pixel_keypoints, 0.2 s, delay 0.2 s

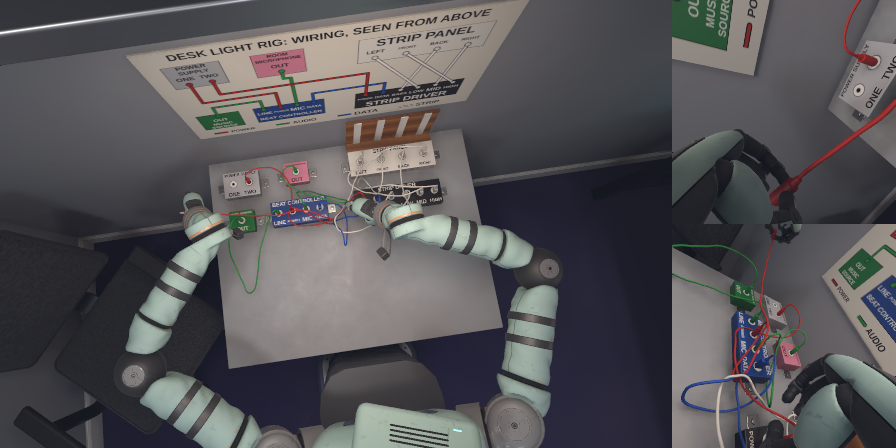R 64 -21 1042, 2 17 99, -81 -58 11, 11, tips 14 22 90, 15 56 92, 6 36 62. L -355 -25 1012, -47 28 84, 27 95 -17, 1, tips 12 -29 90, 16 -47 92, 5 -38 53. Base. Camera 1150, -2 -17 -99

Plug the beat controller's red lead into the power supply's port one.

R527471500530492500518480500t499500500i500500500m500500500 L353443493362470508360462507t504482489i504518486 B500500500
